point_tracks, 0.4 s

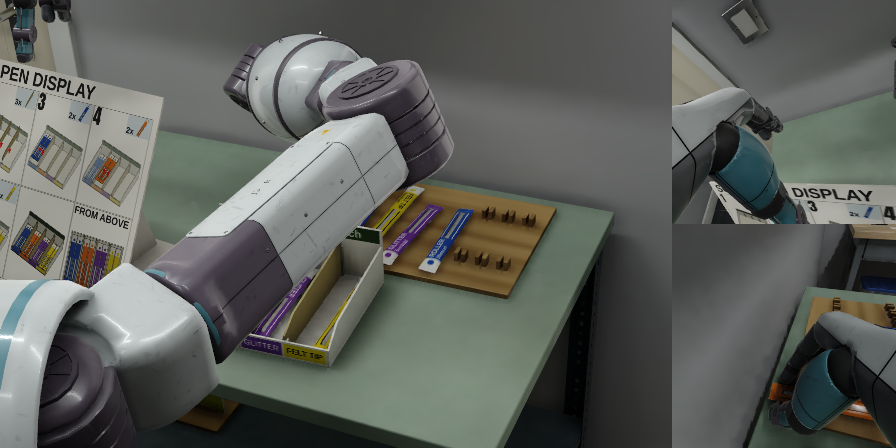R 60 -91 1752, 26 49 83, 90 20 -40, 15, tips 21 33 154, 23 83 155, 9 54 92. L -393 -261 1498, 5 85 52, -9 52 -85, 119, tips 22 14 152, 30 -130 154, 6 -130 154. Base. Camera 852, -5 -85 -52
0: (354.6, 120.9, 1.652)
1: (363.3, 162.6, 1.759)
2: (383.7, 166.5, 1.745)
3: (0.021, 0.033, 0.154)
4: (0.023, 0.083, 0.155)
5: (0.009, 0.054, 0.092)
10: (23.5, -60.7, 1.436)
11: (23.9, 47.9, 1.439)
12: (56.6, 9.3, 1.557)
13: (0.022, 0.014, 0.152)
14: (0.030, -0.130, 0.154)
15: (0.006, -0.130, 0.154)
base: (0.000, 0.000, 0.000)

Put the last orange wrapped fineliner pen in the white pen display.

0: (354.5, 120.7, 1.652)
1: (367.5, 163.1, 1.756)
2: (379.1, 165.4, 1.748)
3: (0.022, 0.042, 0.154)
4: (0.024, 0.075, 0.155)
10: (23.3, -60.9, 1.436)
11: (23.8, 47.6, 1.439)
12: (56.5, 9.0, 1.557)
